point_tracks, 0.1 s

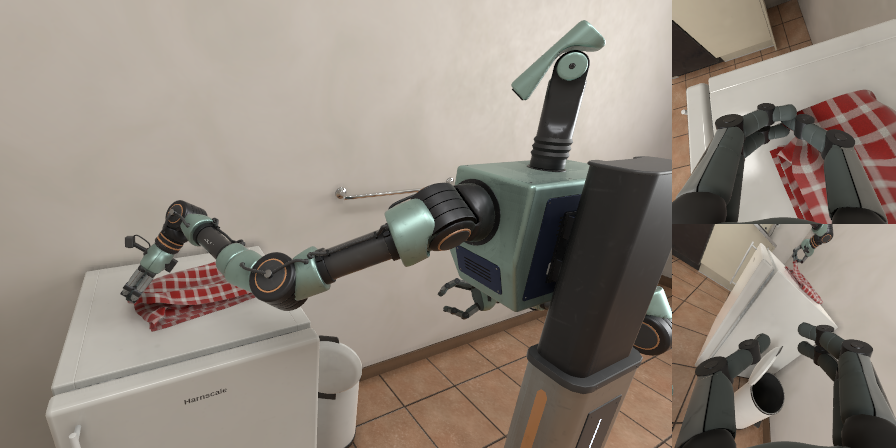R 325 225 1069, -99 12 -9, -15 -91 40, 30, tips 0 -24 145, 12 23 147, -12 23 146. L -492 173 865, -60 80 4, -18 -18 97, 0, tips 0 5 142, 12 4 135, -12 -1 136. Camera 1419, 4 -93 -35
0: (484.0, 293.9, 1.080)
1: (447.6, 307.9, 1.059)
2: (443.1, 291.1, 1.079)
3: (0.000, -0.024, 0.145)
4: (0.012, 0.023, 0.147)
5: (-0.012, 0.023, 0.146)
10: (158.1, 255.5, 0.860)
11: (130.5, 294.0, 0.875)
12: (127.4, 297.2, 0.855)
13: (0.000, 0.005, 0.142)
14: (0.012, 0.004, 0.135)
15: (-0.012, -0.001, 0.136)

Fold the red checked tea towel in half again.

0: (484.0, 293.9, 1.080)
1: (447.7, 308.0, 1.059)
2: (443.1, 291.0, 1.079)
3: (0.000, -0.024, 0.146)
4: (0.012, 0.024, 0.146)
10: (157.3, 261.9, 0.861)
11: (129.7, 300.7, 0.874)
12: (126.8, 304.1, 0.854)
13: (0.000, -0.018, 0.125)
14: (0.012, 0.008, 0.133)
15: (-0.012, 0.009, 0.133)
